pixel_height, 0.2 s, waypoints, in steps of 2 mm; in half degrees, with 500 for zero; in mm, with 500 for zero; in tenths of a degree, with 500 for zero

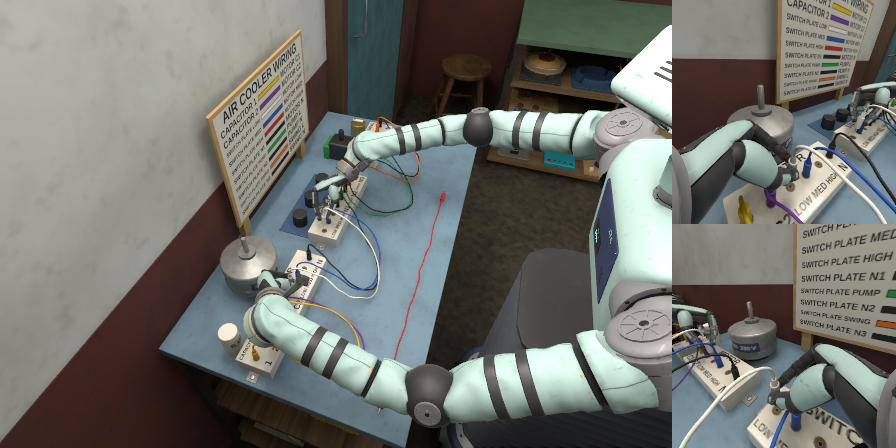R -45 738 704, -6 69 -72, -100 1 9, 1, tips 12 29 105, 13 49 106, 6 37 54. L -118 737 512, 45 69 57, 80 -2 -60, 1, tips 11 -30 104, 14 -49 107, 6 -38 55. Base. Camera 1581, -1 74 68, 100 2 0

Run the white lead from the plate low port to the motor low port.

R323218417499500499499t501508498i501492497m500500500 L289281418499500498499t502492498i501509497m500500500 B500500500
